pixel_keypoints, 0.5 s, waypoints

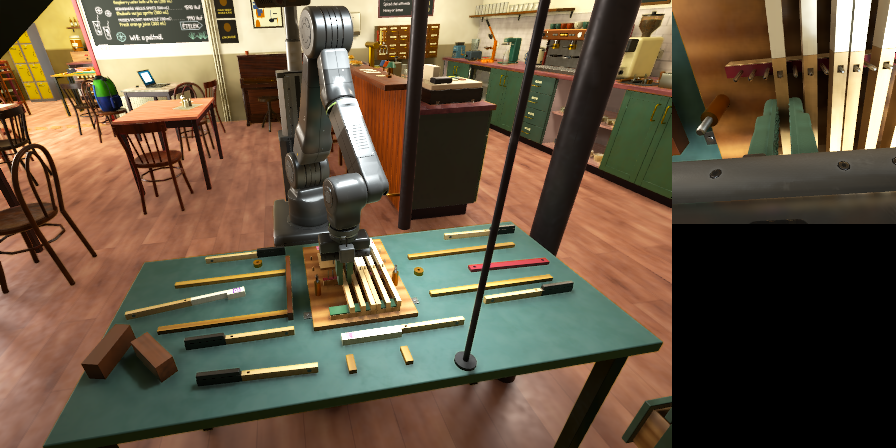R 20 131 836, 2 87 49, 99 -10 13, 9. Base. Camera 1323, -3 -87 -49

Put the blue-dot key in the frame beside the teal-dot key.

R507516500498581499516578501 B500500500
